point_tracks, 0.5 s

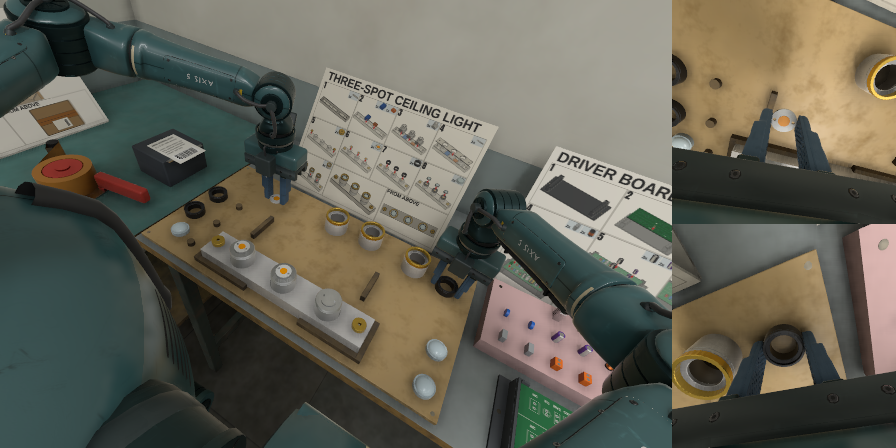R 228 124 630, -13 71 69, 79 50 -36, 41. L -125 -61 647, -12 70 70, 90 38 -22, 27. Base. Camera 512, 13 -71 -70
0: (472.5, 244.9, 0.546)
1: (433.1, 275.2, 0.641)
2: (460.8, 292.4, 0.618)
10: (274.9, 143.4, 0.563)
11: (285.2, 197.9, 0.642)
12: (266.2, 189.9, 0.652)
base: (0.000, 0.000, 0.000)

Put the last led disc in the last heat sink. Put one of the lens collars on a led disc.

0: (472.5, 244.9, 0.547)
1: (435.3, 276.5, 0.639)
2: (458.5, 291.0, 0.620)
10: (300.6, 160.6, 0.473)
11: (302.1, 219.1, 0.554)
12: (292.7, 214.7, 0.559)
